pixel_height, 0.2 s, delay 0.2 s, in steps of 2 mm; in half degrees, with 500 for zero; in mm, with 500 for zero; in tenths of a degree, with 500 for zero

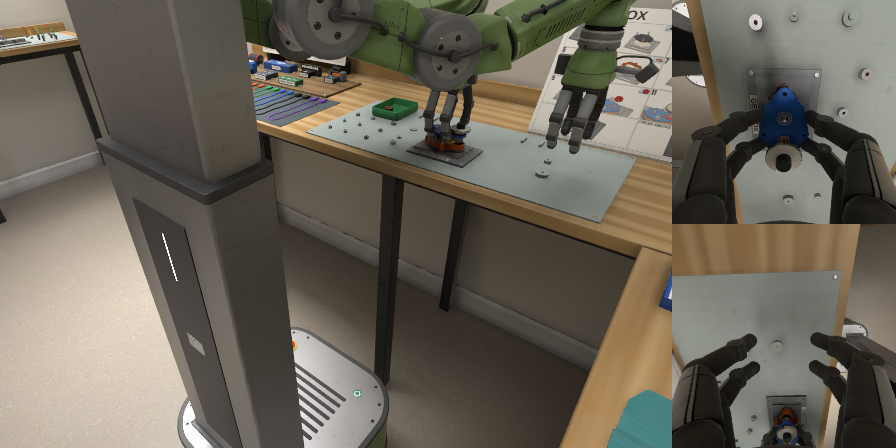R 413 298 716, 0 100 0, -65 0 -76, 59, tips 18 -38 147, 18 38 146, -18 38 146, -18 -38 147. L 231 338 869, 1 100 1, 65 -1 76, 42, tips 18 29 146, 18 -29 146, -18 -28 146, -18 28 146. Base. Camera 1246, -1 55 83, 100 2 0

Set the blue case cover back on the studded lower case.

R569136474500500500501t500501500i500500500m500501500r500499500 L446130452500500500485t500483495i501524492m501521494r501479493 B500500500
